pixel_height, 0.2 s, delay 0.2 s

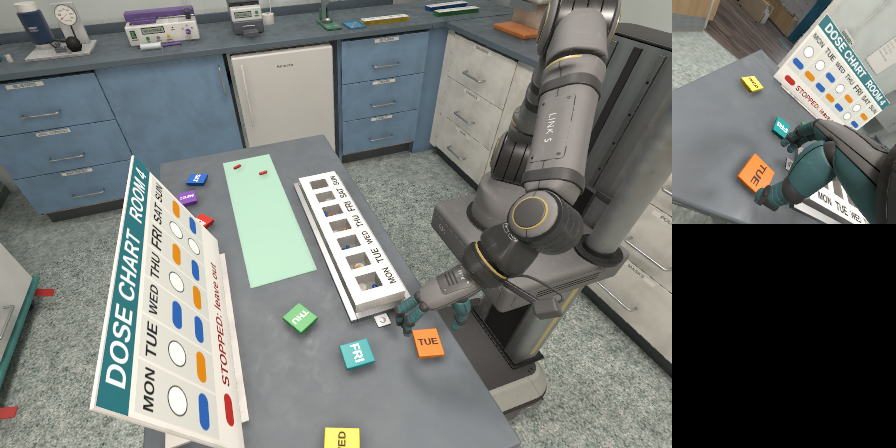R 132 476 296, -1 100 0, -100 -1 -8, 62, tips 13 3 104, 18 77 105, 3 78 105. Base. Camera 536, -2 67 74, 100 2 0

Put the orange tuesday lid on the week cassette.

R428335032500500500489t500505500i500494500m500494500 B500500500
